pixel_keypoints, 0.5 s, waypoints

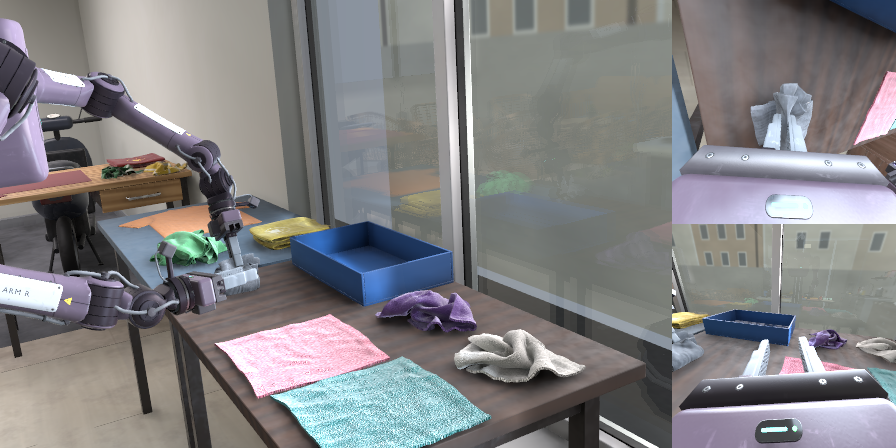R -176 96 1292, 77 -22 59, 61 1 -79, 42. L -245 95 1672, 28 95 -16, 39 -26 -88, 8. Base. Camera 544, -8 -97 -25

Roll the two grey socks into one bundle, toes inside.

R351600500 L392459469403531482400532478 B500500500
